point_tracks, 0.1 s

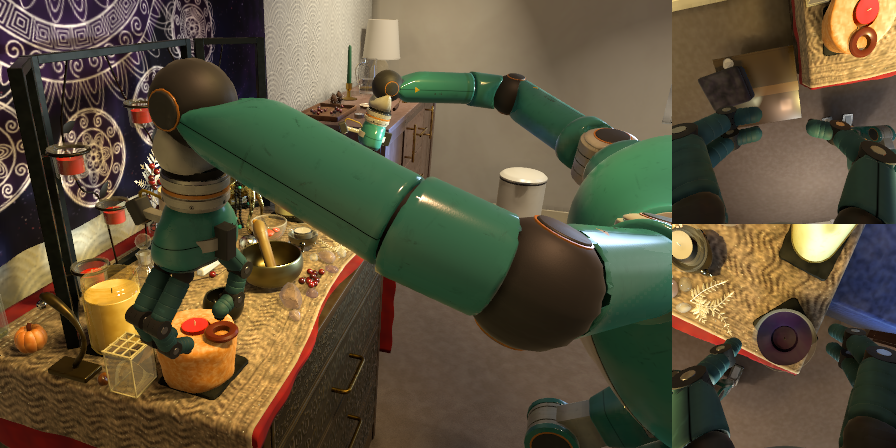R 52 -106 1309, -28 89 36, -9 -39 91, 96, tips 0 -57 145, 12 56 147, -12 56 147. L -139 109 547, -9 89 44, 52 -34 79, 43, tips 0 31 130, 12 -29 131, -12 -30 131. Camera 517, 1 -92 -39
0: (371.3, 132.7, 1.266)
1: (359.5, 187.4, 1.256)
2: (353.2, 172.1, 1.362)
3: (0.000, -0.057, 0.145)
4: (0.012, 0.056, 0.147)
5: (-0.012, 0.056, 0.147)
10: (196.0, 225.5, 0.494)
11: (220.0, 315.7, 0.572)
12: (175.4, 346.5, 0.522)
13: (0.000, 0.031, 0.130)
14: (0.012, -0.029, 0.131)
15: (-0.012, -0.030, 0.131)

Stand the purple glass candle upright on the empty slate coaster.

0: (371.4, 123.7, 1.259)
1: (359.6, 178.8, 1.248)
2: (353.3, 164.1, 1.354)
3: (0.000, -0.058, 0.145)
4: (0.012, 0.056, 0.146)
5: (-0.012, 0.057, 0.146)
10: (196.1, 225.7, 0.494)
11: (220.0, 316.0, 0.572)
12: (175.7, 346.6, 0.522)
14: (0.012, -0.029, 0.130)
